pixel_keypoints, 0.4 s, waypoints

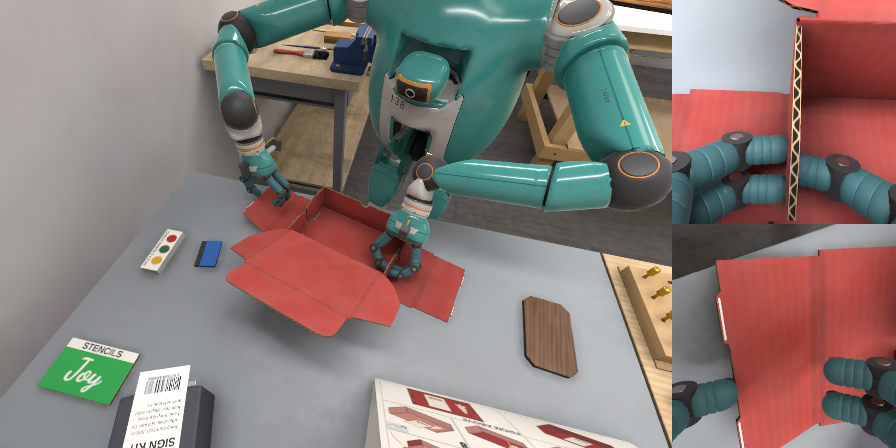R -168 -63 776, 10 69 72, 86 30 -41, 49, tips 0 -36 130, 12 31 130, -12 30 131. L 119 111 686, -31 91 27, -87 -38 31, 0, tips 0 11 129, 12 -4 130, -12 -5 126. Base. Camera 607, 2 -63 -78

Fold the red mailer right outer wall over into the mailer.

R427398464433455465451464471t500513496i500500500m500500500 L571505516547574515555579515t500486491i500510493m500510498 B500500500
